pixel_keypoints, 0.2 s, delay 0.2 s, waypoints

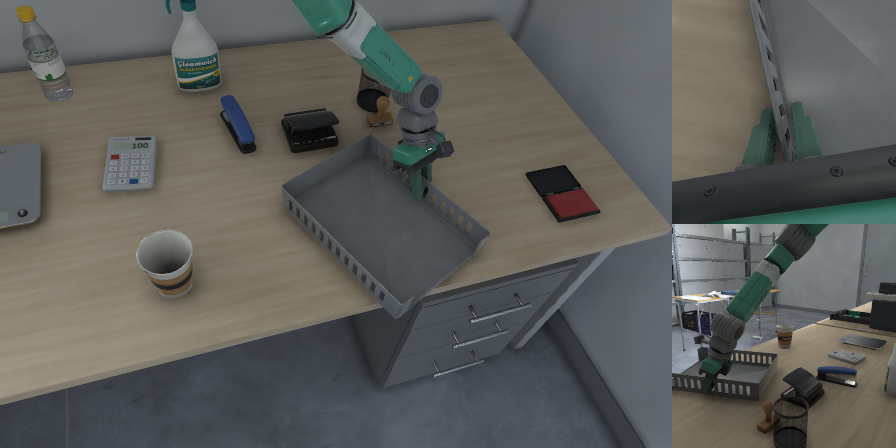R 183 -70 1100, 14 81 57, -74 47 -48, 17. Camera 849, 9 -59 -80

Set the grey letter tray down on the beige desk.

R582374501594441508573460494
